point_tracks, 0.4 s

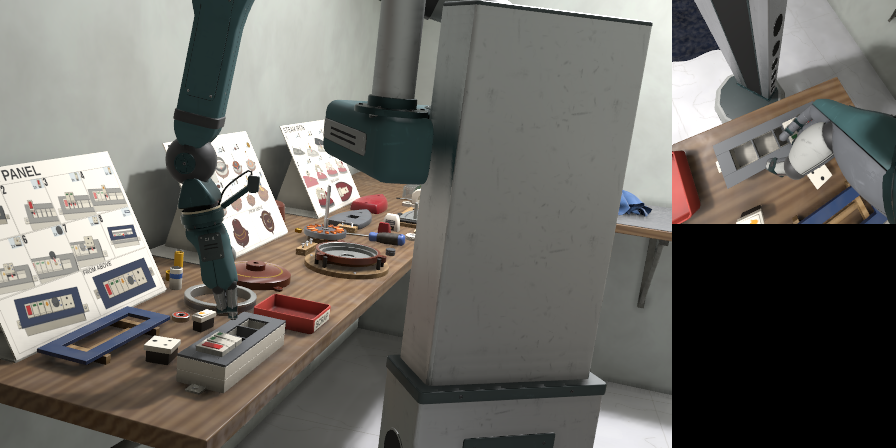R -167 122 1232, 7 66 75, 18 73 -66, 21, tips 15 22 124, 15 72 125, 6 44 74. Base. Camera 504, 10 -97 -22
0: (216.7, 251.5, 1.142)
1: (229.3, 289.3, 1.245)
2: (231.5, 309.7, 1.218)
3: (0.015, 0.022, 0.124)
4: (0.015, 0.072, 0.125)
5: (0.006, 0.044, 0.074)
base: (0.000, 0.000, 0.000)

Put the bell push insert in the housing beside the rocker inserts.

0: (199.5, 243.1, 1.179)
1: (229.6, 282.2, 1.275)
2: (217.4, 301.8, 1.251)
3: (0.015, 0.021, 0.124)
5: (0.006, 0.044, 0.075)
